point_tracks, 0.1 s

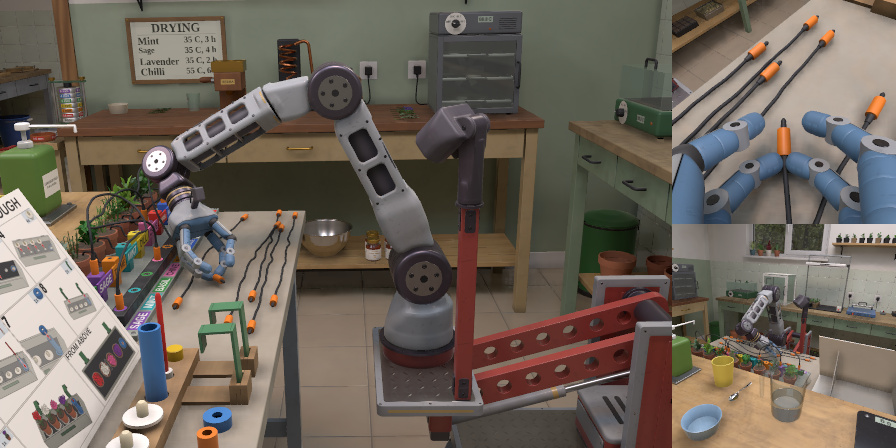R -230 84 1289, 47 79 -39, -80 19 -57, 29, tips 18 -23 147, 18 23 147, -18 9 144, -18 -9 144. Base. Camera 1295, -2 -95 -30
0: (189.9, 217.6, 1.336)
1: (225.7, 264.4, 1.303)
2: (202.5, 270.4, 1.275)
3: (0.018, -0.023, 0.147)
4: (0.018, 0.023, 0.147)
5: (-0.018, 0.009, 0.144)
6: (-0.018, -0.009, 0.144)
base: (0.000, 0.000, 0.000)

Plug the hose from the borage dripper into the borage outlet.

0: (190.4, 197.2, 1.330)
1: (224.6, 246.9, 1.305)
2: (201.6, 251.8, 1.275)
5: (-0.018, -0.005, 0.137)
6: (-0.018, 0.005, 0.137)
